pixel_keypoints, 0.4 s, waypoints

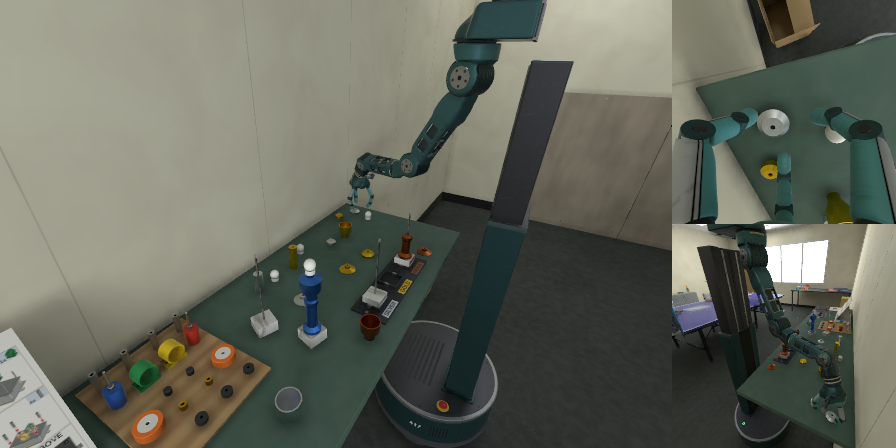R 112 -100 1565, -1 89 47, 25 45 -86, 70, tips 0 -43 152, 37 22 152, -37 22 152. Base. Camera 697, 1 -88 -47

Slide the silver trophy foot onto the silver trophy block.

R522445511519473511524485512t500500500i500500500m500500500
